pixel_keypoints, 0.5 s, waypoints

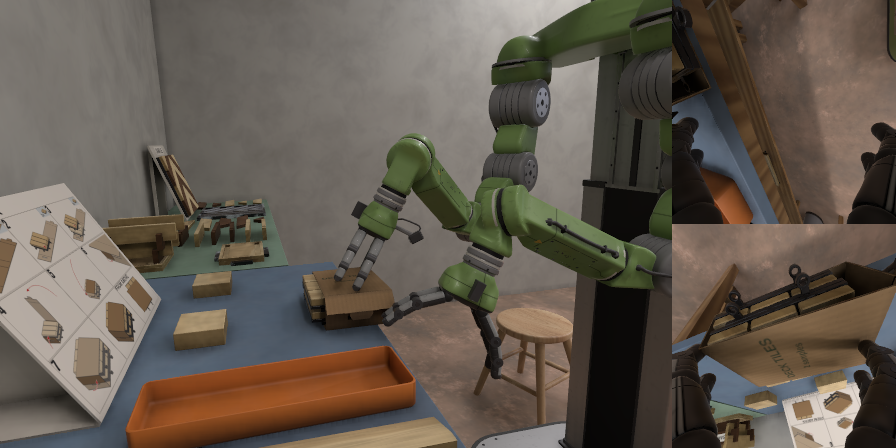R 30 98 825, -44 89 14, -13 9 -99, 126, tips 19 -89 137, 18 86 138, -18 88 138, -18 -88 138. L 169 207 696, -43 90 9, 90 43 -3, 126, tips 18 96 131, 18 -95 133, -18 -96 132, -18 95 133. Base. Camera 1125, -4 -98 -19

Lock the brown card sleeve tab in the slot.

R542492501518562500510583500t500501501i500501500r500499500 L630585511636708510560652511t500500499i500495496m500500500r500501499 B500500500
